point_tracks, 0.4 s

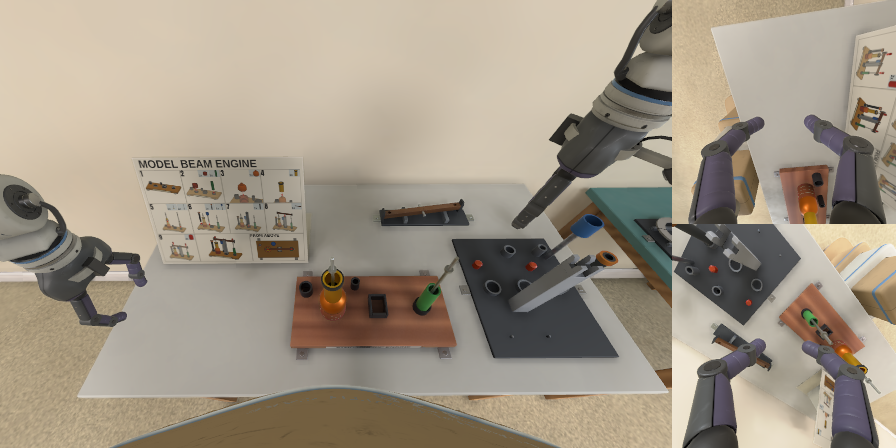R 292 -20 375, -4 62 79, -74 51 -44, 42, tips 0 -30 146, 0 29 147. L -373 133 448, 0 62 78, 7 -78 62, 47, tips 0 32 146, 0 -31 147. Base. Head 0 52. Camera 1386, 0 -62 -79
0: (597.9, 139.5, 0.280)
1: (536.6, 200.1, 0.388)
2: (519.8, 220.0, 0.361)
3: (0.000, -0.030, 0.146)
4: (0.000, 0.029, 0.147)
10: (73.4, 263.7, 0.354)
11: (138.6, 279.5, 0.469)
12: (116.8, 315.2, 0.427)
13: (0.000, 0.032, 0.146)
14: (0.000, -0.031, 0.147)
base: (0.000, 0.000, 0.000)
head: (0.000, 0.900)

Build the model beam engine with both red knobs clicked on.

0: (624.3, 136.7, 0.324)
1: (564.4, 191.0, 0.432)
2: (563.4, 214.3, 0.398)
4: (0.000, 0.030, 0.147)
10: (73.3, 263.6, 0.354)
11: (138.6, 279.4, 0.468)
12: (116.7, 315.2, 0.427)
14: (0.000, -0.032, 0.147)
head: (-0.003, 0.900)
